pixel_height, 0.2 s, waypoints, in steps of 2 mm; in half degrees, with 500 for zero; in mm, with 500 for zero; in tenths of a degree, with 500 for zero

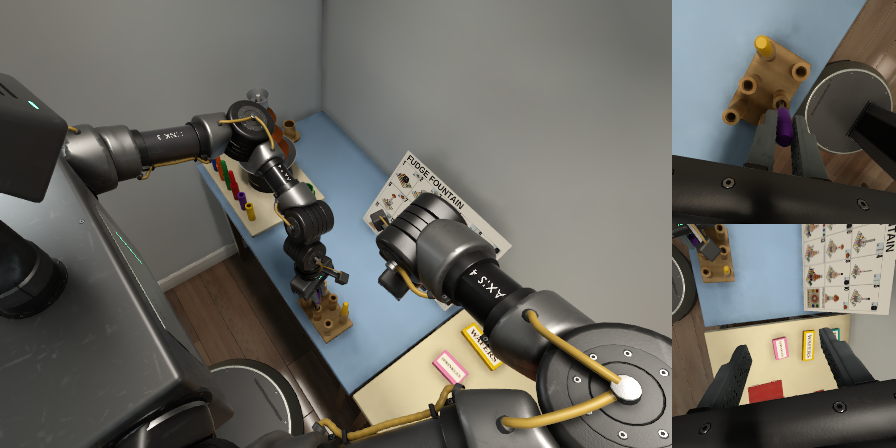R 162 641 315, 17 94 31, 66 -34 67, 68. L -9 942 395, 14 98 -10, -60 0 -80, 15. Base. Camera 1867, 3 83 55, 100 -4 0

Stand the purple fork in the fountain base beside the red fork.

R407272613 L317287481501499501494 B500500500
